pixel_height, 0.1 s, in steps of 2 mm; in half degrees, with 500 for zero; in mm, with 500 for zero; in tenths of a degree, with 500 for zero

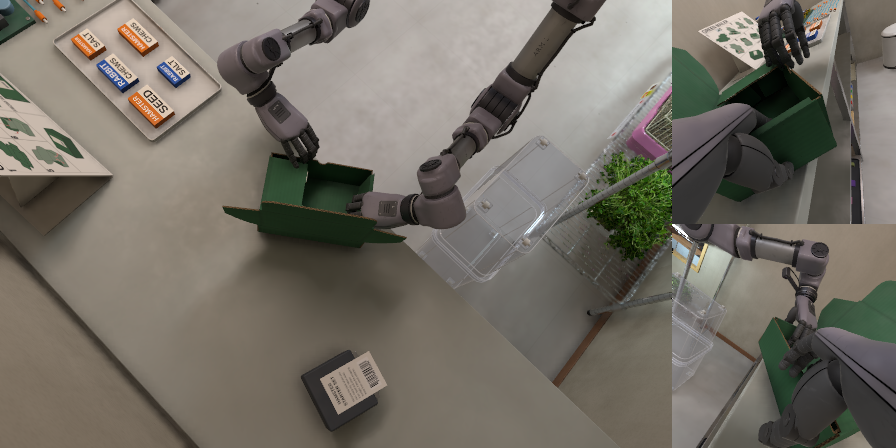R 51 1041 519, 22 96 -16, 72 -27 -64, 67, tips 15 5 124, 24 87 125, 5 88 125, -14 88 122, -38 92 108. L 221 1086 378, -8 99 12, 99 9 -12, 15, tips 16 -48 122, 23 -77 125, 5 -78 125, -14 -78 122, -36 -86 108. Base. Camera 1961, 13 95 30, 99 -13 0

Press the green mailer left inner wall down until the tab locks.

R298142457503500500503t500500500i500500500m500506500r501489500l499502498 L367209438507498502488t502493497i502500500m499501500r500503500l495502500 B500500500
